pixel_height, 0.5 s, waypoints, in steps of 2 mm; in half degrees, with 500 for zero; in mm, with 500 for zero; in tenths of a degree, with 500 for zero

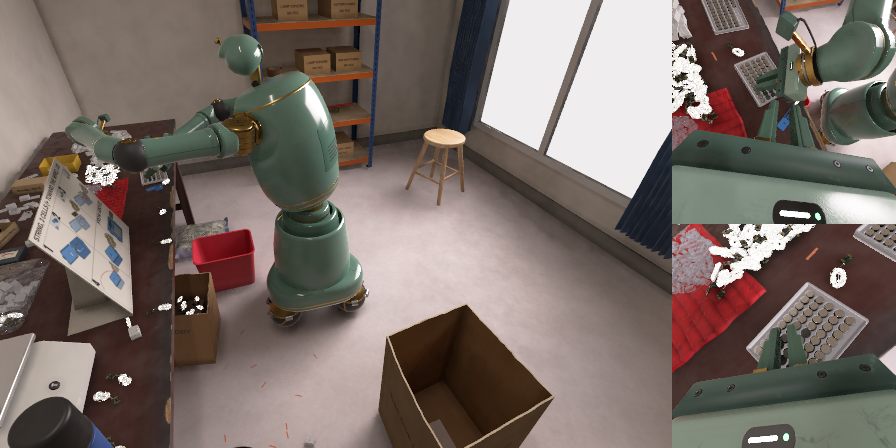R -788 710 1332, -70 70 12, 18 0 98, 11. L -761 572 1222, 18 71 68, 97 -1 -25, 17. Base. Camera 1450, 0 59 81, 100 0 0

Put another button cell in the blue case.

R147172373500500499497 L131154439 B500500500
